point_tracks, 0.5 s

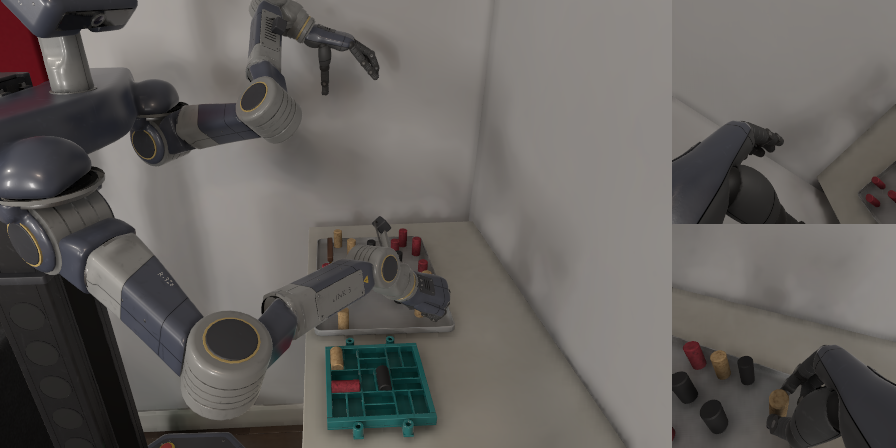R 171 161 929, 0 53 85, 100 -4 3, 8, tips 15 30 125, 15 62 126, 7 44 68, -10 40 60, -21 40 54. L 30 -319 1041, 33 80 50, -94 24 24, 96, tips 15 12 123, 21 -106 124, 4 -106 125, -13 -107 122, -28 -104 102. Base. Camera 1471, -2 -89 -45
0: (430.8, 277.0, 0.827)
1: (413.2, 303.5, 0.928)
2: (427.0, 302.8, 0.929)
3: (0.015, 0.030, 0.125)
4: (0.015, 0.062, 0.126)
5: (0.007, 0.044, 0.068)
6: (-0.010, 0.040, 0.060)
7: (-0.021, 0.040, 0.054)
10: (330.7, 27.0, 0.980)
11: (324.3, 89.0, 1.054)
12: (373.3, 73.0, 1.027)
13: (0.015, 0.012, 0.123)
14: (0.021, -0.106, 0.124)
15: (0.004, -0.106, 0.125)
16: (-0.013, -0.107, 0.122)
17: (-0.028, -0.104, 0.102)
base: (0.000, 0.000, 0.000)

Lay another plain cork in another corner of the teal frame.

0: (420.7, 253.4, 0.826)
1: (411.9, 304.2, 0.890)
2: (422.2, 303.6, 0.890)
3: (0.016, 0.040, 0.122)
4: (0.016, 0.053, 0.123)
5: (0.007, 0.045, 0.064)
6: (-0.010, 0.042, 0.058)
7: (-0.021, 0.040, 0.052)
10: (330.5, 27.0, 0.980)
11: (324.2, 89.0, 1.054)
12: (373.2, 72.9, 1.027)
